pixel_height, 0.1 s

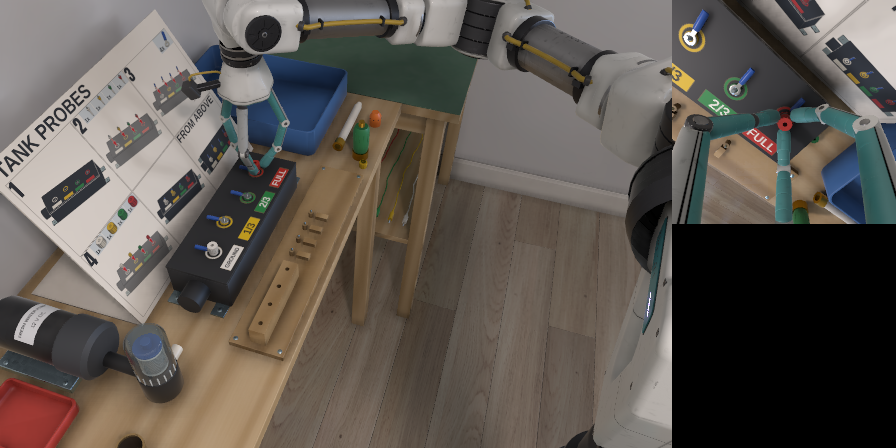R -129 662 748, 0 100 0, 10 0 99, 13, tips 0 -12 199, 12 7 199, -12 7 199. Base. Camera 741, 1 73 68, 100 -1 0

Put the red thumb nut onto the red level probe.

R254162080500421500504t500498500i501501500m499501500 B500500500
